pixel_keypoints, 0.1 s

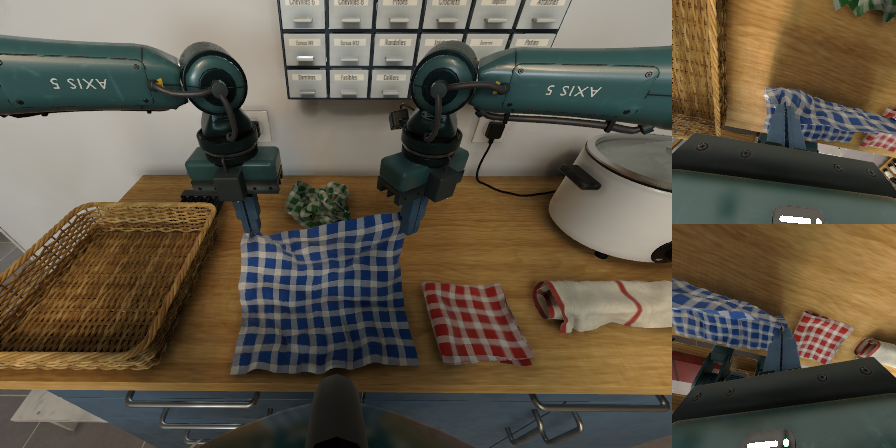R 114 1 440, 0 74 67, 87 -33 37, 0. L -131 0 444, 0 74 67, 100 -1 0, 1. Base. Head 0 42. Camera 1358, 0 -74 -67

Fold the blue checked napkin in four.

R584399559565500551572495547 L402398560424496550414496550 B500500500
